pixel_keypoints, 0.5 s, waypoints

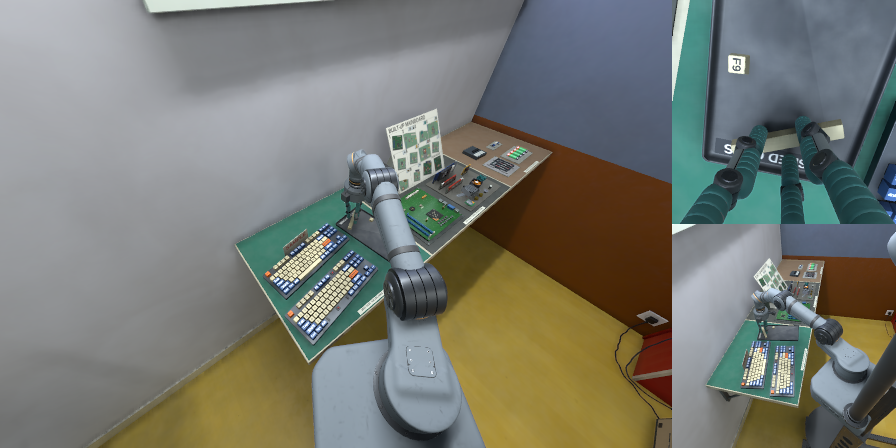R 83 -33 1054, 0 64 77, 20 75 -63, 34. Base. Camera 790, 0 -67 -74

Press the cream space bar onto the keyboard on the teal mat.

R518461503515484498517493507 B500500500
